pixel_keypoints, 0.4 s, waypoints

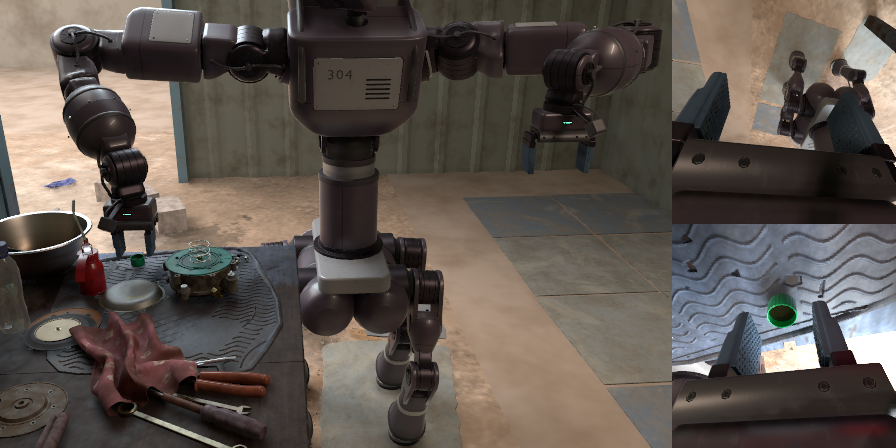R -414 50 1330, 0 92 39, -100 2 -4, 50. L 411 -111 1208, 0 93 38, -100 3 -7, 94. Camera 1341, 0 -93 -38

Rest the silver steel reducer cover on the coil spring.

R294465502318546502284547502 L725315500
